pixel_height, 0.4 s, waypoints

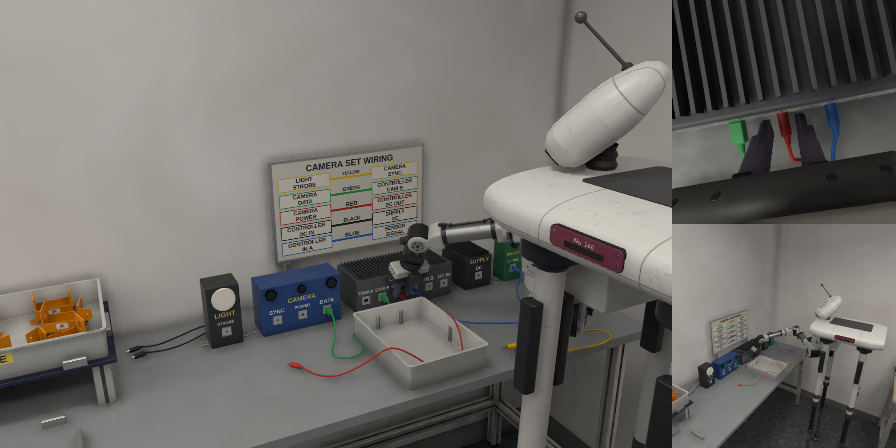R 170 780 1654, -18 90 39, 91 0 41, 26. Base. Camera 838, -1 32 95, 100 3 0

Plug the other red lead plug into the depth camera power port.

R399284087500501500500 B500500500
